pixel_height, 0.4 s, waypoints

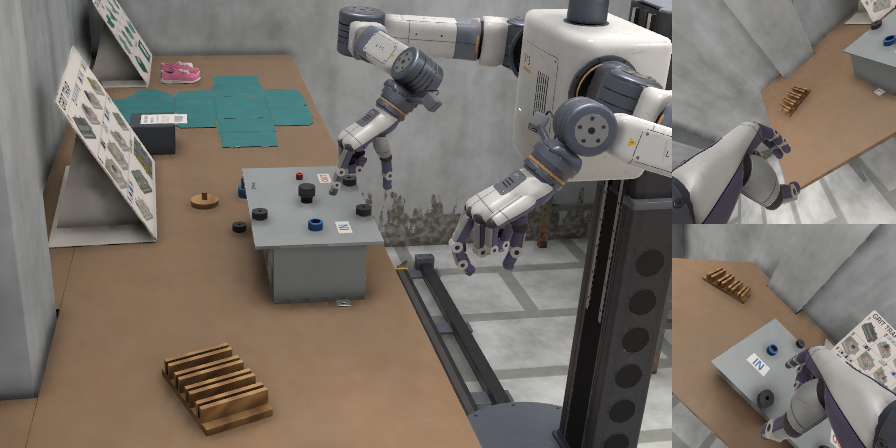R 60 581 1495, 0 100 -2, -94 -1 -35, 60, tips 16 -3 125, 15 100 125, 6 43 74, -10 40 66, -21 39 60. L 222 534 1099, 0 100 0, 99 0 17, 42, tips 15 -18 124, 24 -76 126, 7 -75 126, -10 -40 66, -22 -40 59. Base. Camera 752, 1 40 92, 100 -3 0

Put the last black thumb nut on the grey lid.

R318176168482490492471t499521500i499478500m500500500l501500499 L487260218500500500499t500500500i500500500m500500500r500501499l500500499 B500500500
